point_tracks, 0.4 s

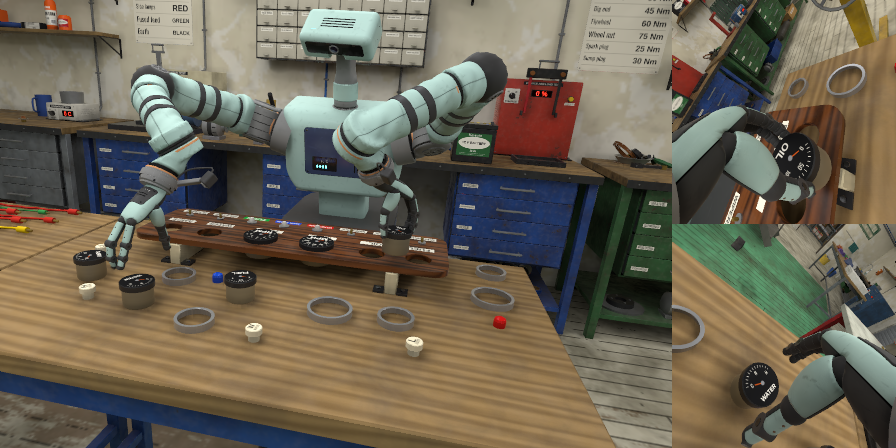R -331 51 767, -6 95 32, -48 25 -84, 81, tips 13 -10 103, 20 89 104, 5 89 106. L 116 11 856, -5 96 29, -80 14 -59, 51, tips 13 -8 105, 21 -71 105, 5 -70 105. Base. Camera 390, 6 -95 -30
0: (136.7, 184.7, 0.730)
1: (165.7, 244.3, 0.810)
2: (116.3, 262.3, 0.725)
3: (0.013, -0.010, 0.103)
4: (0.020, 0.089, 0.104)
5: (0.005, 0.089, 0.106)
10: (401.4, 166.7, 0.821)
11: (382.1, 231.6, 0.835)
12: (408.5, 226.2, 0.876)
13: (0.013, -0.008, 0.105)
14: (0.021, -0.071, 0.105)
15: (0.005, -0.070, 0.105)
base: (0.000, 0.000, 0.000)

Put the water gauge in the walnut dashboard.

0: (127.6, 191.5, 0.721)
1: (157.0, 251.3, 0.801)
2: (106.9, 270.3, 0.715)
3: (0.013, -0.011, 0.103)
5: (0.005, 0.090, 0.105)
10: (378.8, 164.0, 0.868)
11: (367.4, 226.0, 0.882)
12: (380.2, 219.7, 0.927)
13: (0.015, -0.038, 0.099)
14: (0.019, -0.054, 0.103)
15: (0.005, -0.055, 0.101)
